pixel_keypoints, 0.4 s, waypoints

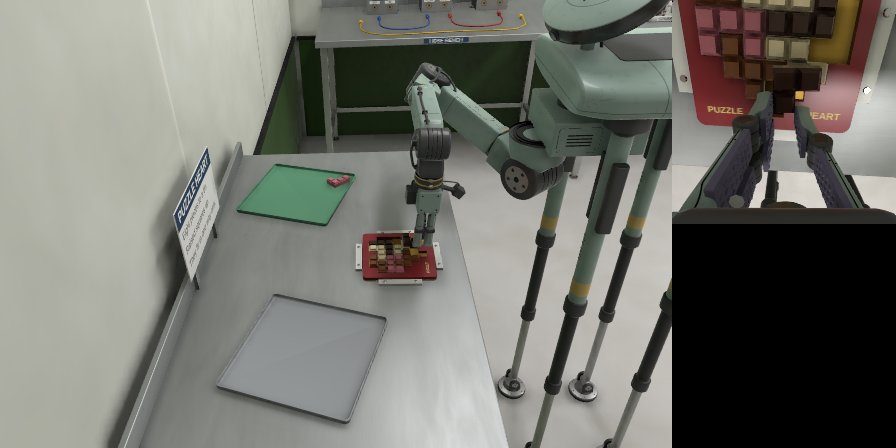R 205 30 1336, -1 82 57, -2 -57 82, 18. Base. Camera 1712, -5 -81 -58

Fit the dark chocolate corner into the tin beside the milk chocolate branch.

R594463495592531499591520494
